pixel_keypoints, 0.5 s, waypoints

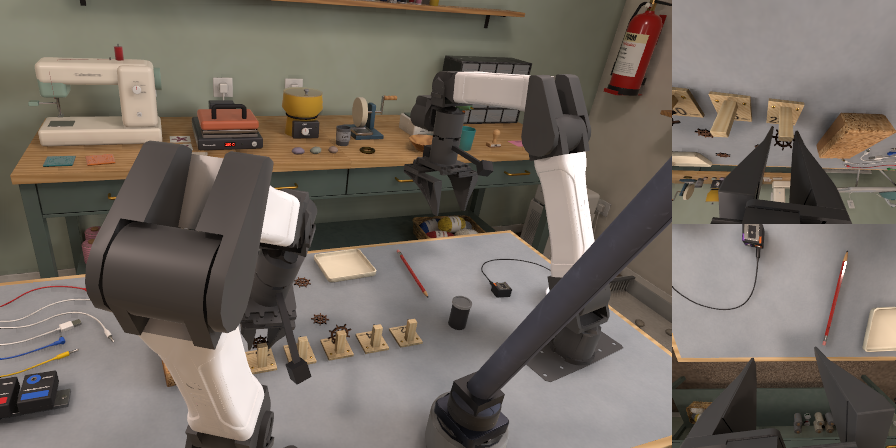R 242 -35 1030, -7 92 40, -85 15 -50, 75. L -115 180 734, -30 58 76, -93 -1 -36, 27. Camera 541, 8 -88 -46

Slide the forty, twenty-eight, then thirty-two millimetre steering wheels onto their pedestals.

R622392500 L444624497410679497439676496
